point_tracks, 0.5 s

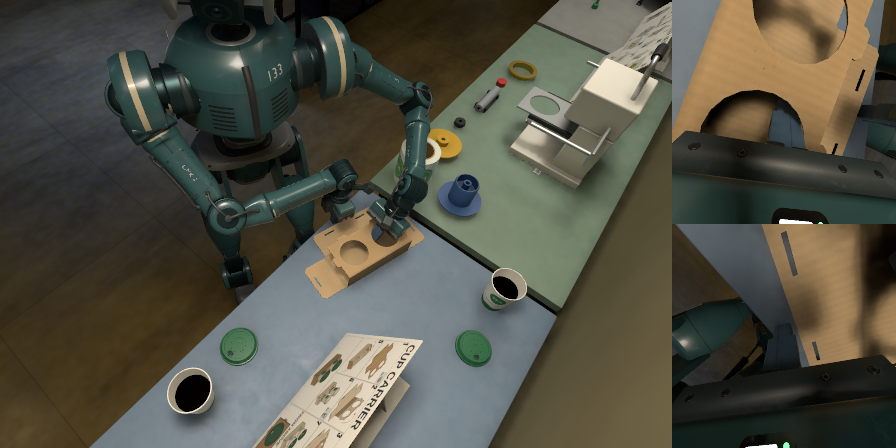R -4 -16 1179, -10 52 85, 46 78 -42, 0. L 97 50 1140, -48 67 56, -67 -70 25, 0. Base. Camera 1769, 6 -55 -83
0: (338.0, 194.0, 1.078)
1: (332.0, 215.1, 1.184)
2: (335.1, 220.3, 1.175)
10: (392.4, 211.6, 1.072)
11: (366.4, 237.9, 1.142)
12: (371.2, 242.8, 1.137)
base: (0.000, 0.000, 0.000)

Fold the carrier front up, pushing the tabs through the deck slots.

0: (338.2, 195.7, 1.078)
1: (332.2, 216.6, 1.184)
2: (335.4, 221.8, 1.176)
10: (392.1, 213.3, 1.076)
11: (366.3, 239.2, 1.147)
12: (371.3, 244.3, 1.142)
